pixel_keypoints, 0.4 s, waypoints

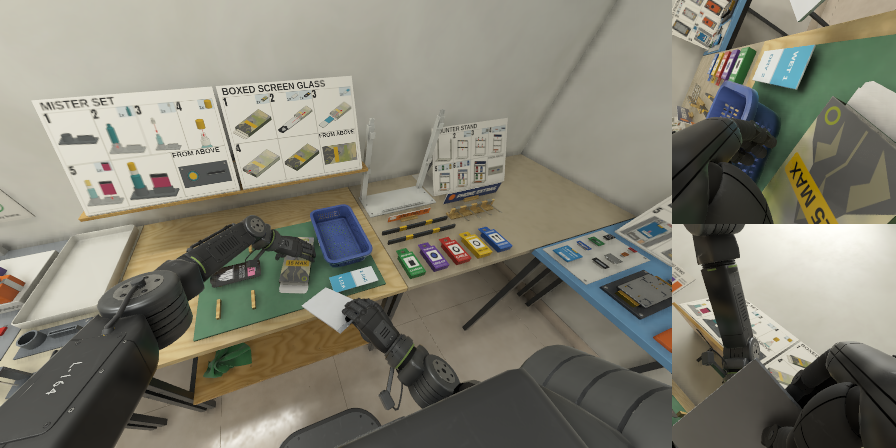R 27 204 513, -55 -5 84, -44 -83 -34, 1, tips 13 31 104, 17 45 104, 4 44 105, -10 43 102, -23 43 92. L -136 118 751, 1 49 87, -100 -2 2, 81, tips 13 20 98, 18 -99 98, 3 -99 99, -11 -100 96, -24 -97 79. Base. Camera 663, 0 -71 -71

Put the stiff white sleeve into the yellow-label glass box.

R549668499511634497509627502t501513495i501492496m500497498r500499499l500500500 L453537528445557524475558524t500500499i500501500m500501501r500500500l500500499 B500500500
